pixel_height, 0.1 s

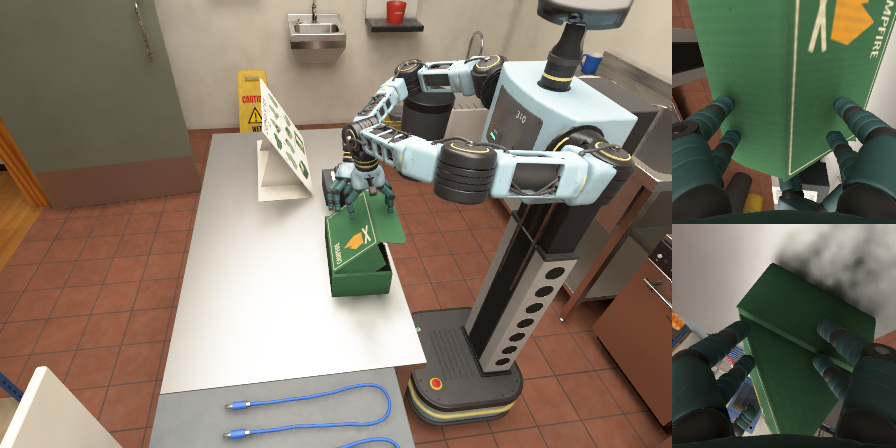R 45 730 896, -13 78 -62, 85 41 33, 58, tips 19 -37 131, 19 37 131, -19 37 131, -19 -37 131. L 106 654 809, 14 99 1, -99 14 -10, 87, tips 18 51 131, 19 -51 132, -19 -51 131, -19 51 131. Base. Camera 834, 2 66 75, 100 -2 0

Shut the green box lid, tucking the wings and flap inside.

R345209099501500501500t500500500i500500500m500504501r500512499 L367212160498500521501t500500500i500500500m500500500r500500500 B500500500
